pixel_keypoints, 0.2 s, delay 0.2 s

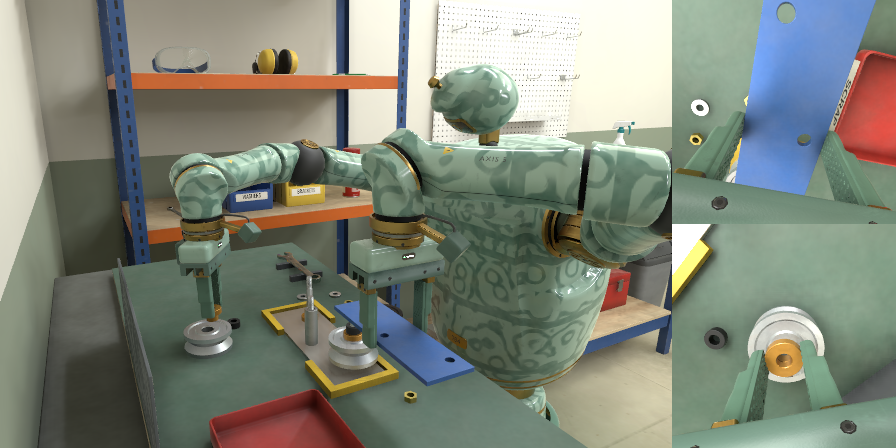R -208 137 836, 3 97 25, -9 25 -96, 29. L 76 136 639, 1 97 25, -89 12 -43, 66. Base. Camera 446, 0 -97 -26

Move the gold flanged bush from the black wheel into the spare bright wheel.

R368520499375619482372625516 L560520500533663503582645496
